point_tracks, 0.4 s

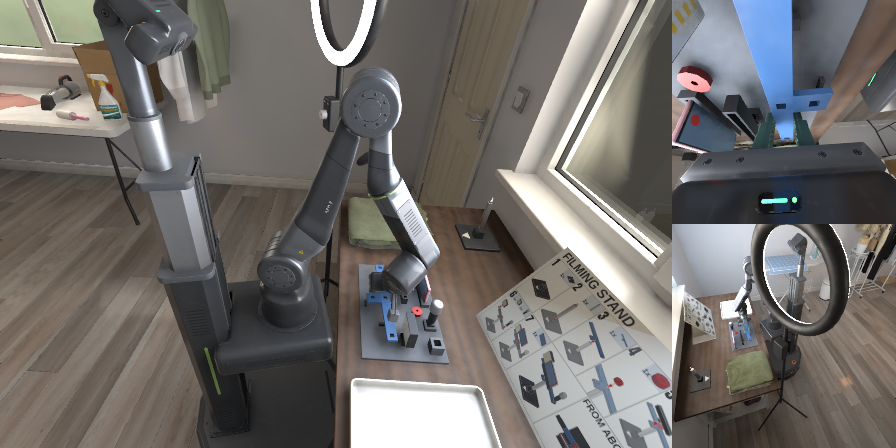R 139 186 940, -5 33 94, -100 -4 -4, 25. Base. Camera 743, 6 -81 -59
0: (391.9, 280.5, 0.826)
1: (390.5, 287.3, 0.941)
2: (375.0, 286.8, 0.939)
base: (0.000, 0.000, 0.000)

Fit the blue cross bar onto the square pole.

0: (392.6, 278.0, 0.821)
1: (386.8, 285.0, 0.935)
2: (379.9, 284.8, 0.934)
